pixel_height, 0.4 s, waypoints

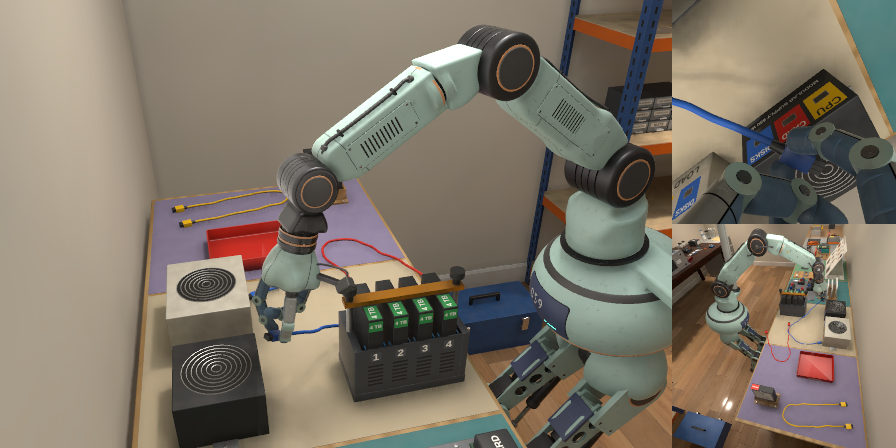R -98 617 744, -20 97 -14, -77 -25 -58, 21, tips 0 28 101, 14 3 144, -13 5 144. Base. Camera 757, -1 49 87, 100 2 0

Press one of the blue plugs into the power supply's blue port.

R284342069499546500486t500500500i489499496m509499496 B500500500
